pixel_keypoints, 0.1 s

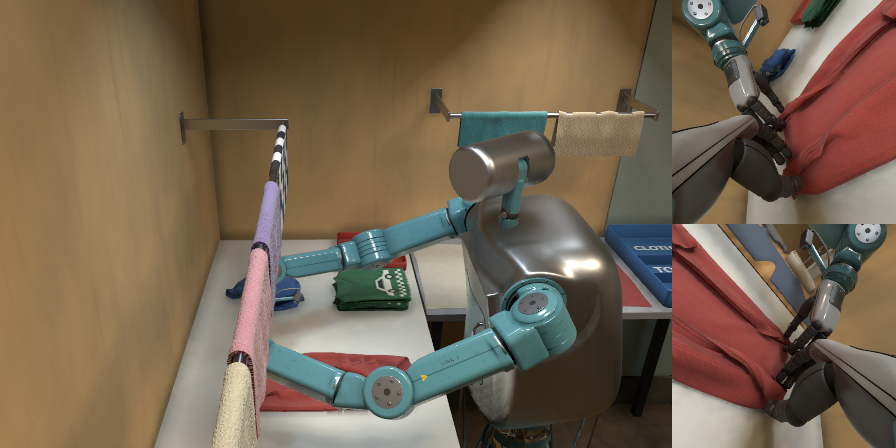R -213 330 1477, -21 87 44, -23 39 -89, 30, tips 15 24 124, 21 69 125, 4 69 125. L -213 379 1377, -21 88 43, 25 48 -84, 29, tips 15 -25 124, 21 -69 125, 4 -69 125. Base. Camera 986, 0 -89 -45

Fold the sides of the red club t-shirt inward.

R420640501417689503409710498t500499500i500501500m500500500 L414684500408759498405733502t500500500i500499500m500499500 B500500500
